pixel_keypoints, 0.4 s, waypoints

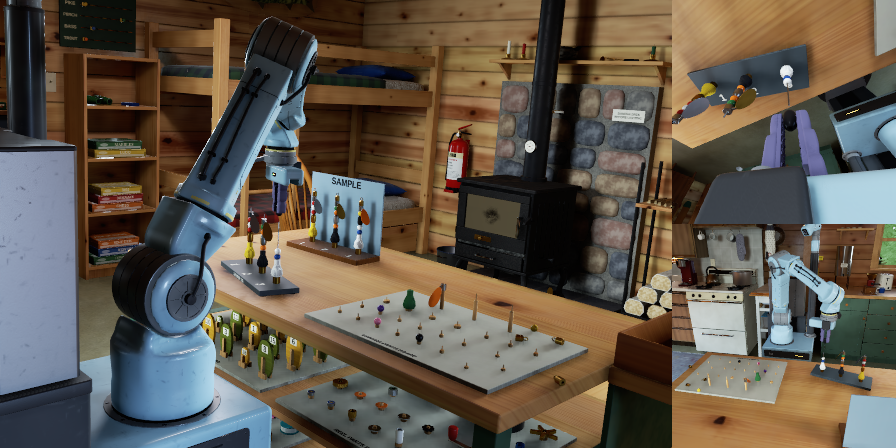R -122 -38 1478, -6 98 18, 45 19 -87, 13. Base. Camera 432, 6 -98 -19

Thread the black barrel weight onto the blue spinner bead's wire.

R444392501439476499444479503 B500500500
